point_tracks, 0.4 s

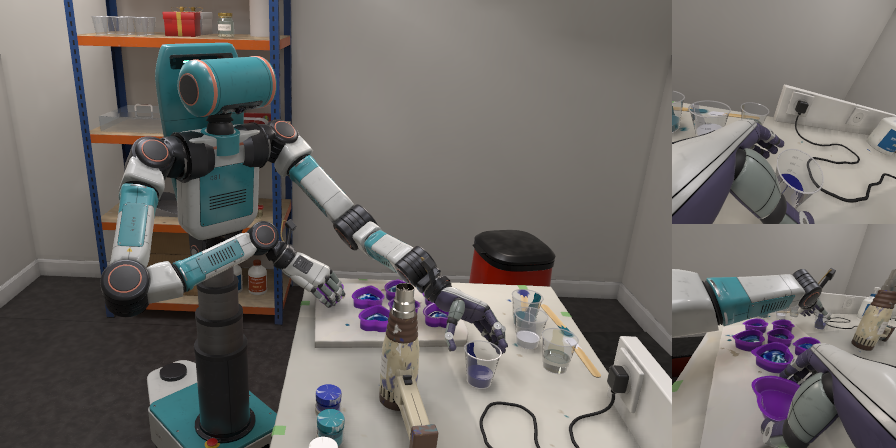R -17 167 1429, 36 67 65, 79 15 -59, 53, tips 16 12 122, 21 82 123, 4 79 123, -12 75 120, -27 77 107. L 287 244 1162, 2 82 -58, -100 -1 -4, 89, tips 15 4 122, 21 -99 120, 4 -100 123, -12 -100 120, -28 -99 100. Camera 1505, 2 -94 -35
0: (309.1, 260.0, 1.351)
1: (316.7, 286.9, 1.450)
2: (339.8, 293.2, 1.407)
3: (0.016, 0.012, 0.122)
4: (0.021, 0.082, 0.123)
5: (0.004, 0.079, 0.123)
6: (-0.012, 0.075, 0.120)
7: (-0.027, 0.077, 0.107)
10: (467.6, 291.1, 1.232)
11: (450.0, 343.7, 1.160)
12: (503.2, 343.5, 1.165)
13: (0.015, 0.004, 0.122)
14: (0.021, -0.099, 0.120)
15: (0.004, -0.100, 0.123)
16: (-0.012, -0.100, 0.120)
17: (-0.028, -0.099, 0.100)

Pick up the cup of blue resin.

0: (309.2, 259.9, 1.350)
1: (317.3, 286.9, 1.449)
2: (339.3, 293.0, 1.408)
3: (0.015, 0.014, 0.122)
4: (0.021, 0.080, 0.123)
5: (0.004, 0.078, 0.123)
7: (-0.027, 0.076, 0.107)
10: (469.8, 304.4, 1.215)
11: (453.6, 358.5, 1.143)
12: (504.5, 358.3, 1.148)
13: (0.015, 0.001, 0.122)
14: (0.021, -0.095, 0.121)
15: (0.004, -0.096, 0.123)
16: (-0.012, -0.096, 0.120)
17: (-0.028, -0.095, 0.102)
